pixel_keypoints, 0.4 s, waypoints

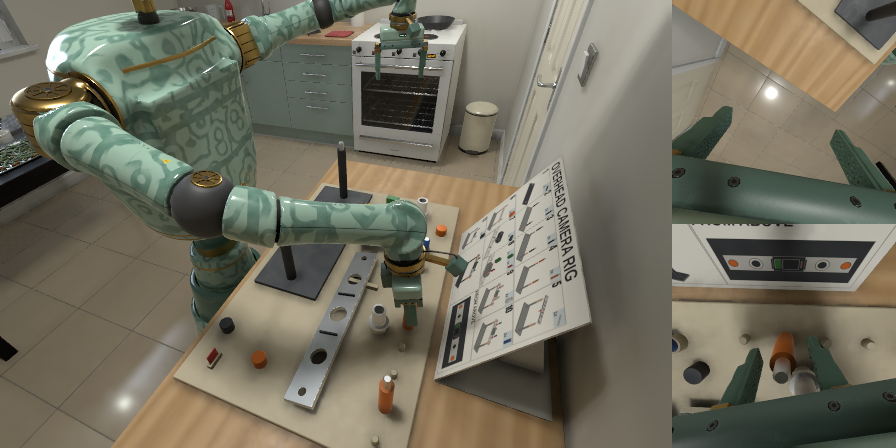R 146 161 663, 21 76 61, -13 64 -75, 50. L 181 -430 977, 7 72 69, -100 3 7, 110. Base. Camera 632, -5 -76 -64

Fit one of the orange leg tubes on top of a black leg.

R568559500573612479574632522 L565205500 B500500500
